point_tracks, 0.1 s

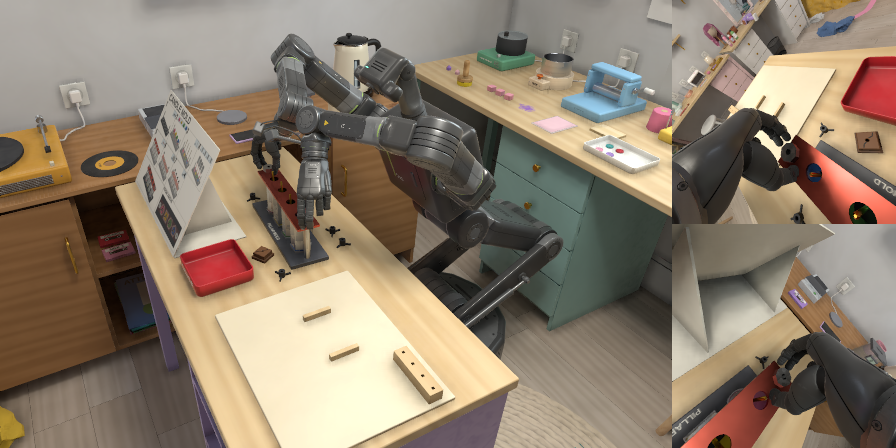R -183 -153 1536, 0 82 57, -71 -40 58, 37, tips 15 21 124, 24 73 125, 6 73 125, -10 40 66, -22 39 60. L -66 -14 1336, 0 82 57, 4 -57 82, 37, tips 15 -20 124, 24 -73 125, 6 -73 125, -10 -40 66, -22 -39 60. Base. Camera 878, 0 -82 -57
0: (263.9, 124.8, 1.467)
1: (273.8, 169.5, 1.519)
2: (260.3, 162.3, 1.552)
3: (0.015, 0.021, 0.124)
4: (0.024, 0.073, 0.125)
5: (0.006, 0.073, 0.125)
6: (-0.010, 0.040, 0.066)
7: (-0.022, 0.039, 0.060)
10: (305.4, 172.2, 1.268)
11: (307.7, 210.3, 1.359)
12: (305.8, 224.0, 1.312)
13: (0.015, -0.020, 0.124)
14: (0.024, -0.073, 0.125)
15: (0.006, -0.073, 0.125)
16: (-0.010, -0.040, 0.066)
17: (-0.022, -0.039, 0.060)
base: (0.000, 0.000, 0.000)

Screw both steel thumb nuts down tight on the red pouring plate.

0: (264.8, 124.4, 1.469)
1: (276.4, 168.2, 1.525)
2: (259.5, 162.8, 1.549)
7: (-0.021, 0.039, 0.060)
10: (304.4, 172.6, 1.267)
11: (308.3, 210.4, 1.359)
12: (303.7, 224.3, 1.312)
13: (0.015, -0.021, 0.124)
15: (0.006, -0.072, 0.125)
16: (-0.010, -0.041, 0.066)
17: (-0.021, -0.039, 0.060)
